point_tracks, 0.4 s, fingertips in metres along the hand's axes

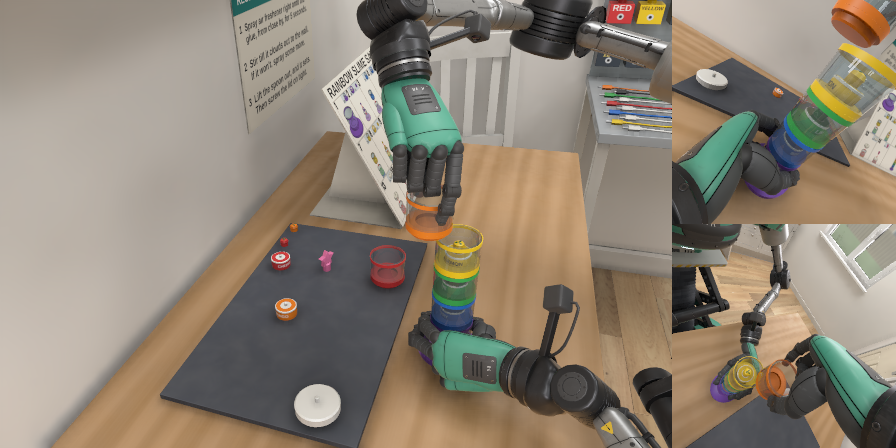R 111 -27 624, 3 85 53, 26 51 -82, 33, tips 15 13 124, 15 78 125, 7 45 62, -11 43 56, -22 42 51. L 155 138 749, -1 -18 98, 100 -6 -1, 39, tips 15 -16 124, 24 -68 125, 6 -73 125, -10 -44 55, -22 -42 51. Base. Camera 558, -4 -85 -53
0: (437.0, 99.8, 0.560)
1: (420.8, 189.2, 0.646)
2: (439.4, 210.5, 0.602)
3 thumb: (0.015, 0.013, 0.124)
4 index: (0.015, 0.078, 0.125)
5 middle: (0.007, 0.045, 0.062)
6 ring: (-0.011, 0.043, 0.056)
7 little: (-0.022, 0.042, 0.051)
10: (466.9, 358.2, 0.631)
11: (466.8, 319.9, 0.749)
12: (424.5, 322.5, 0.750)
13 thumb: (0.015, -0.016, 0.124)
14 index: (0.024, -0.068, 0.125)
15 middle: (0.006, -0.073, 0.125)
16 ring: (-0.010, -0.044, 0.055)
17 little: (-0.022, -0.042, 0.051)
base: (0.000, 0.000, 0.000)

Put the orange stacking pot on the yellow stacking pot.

0: (471.8, 88.5, 0.556)
1: (448.7, 184.6, 0.632)
2: (475.3, 195.6, 0.607)
3 thumb: (0.016, 0.034, 0.121)
4 index: (0.017, 0.058, 0.122)
6 ring: (-0.011, 0.044, 0.056)
7 little: (-0.022, 0.042, 0.050)
10: (466.8, 358.7, 0.632)
11: (461.6, 320.1, 0.749)
12: (429.8, 322.1, 0.750)
13 thumb: (0.016, -0.051, 0.114)
14 index: (0.022, -0.053, 0.120)
15 middle: (0.005, -0.056, 0.119)
base: (0.000, 0.000, 0.001)
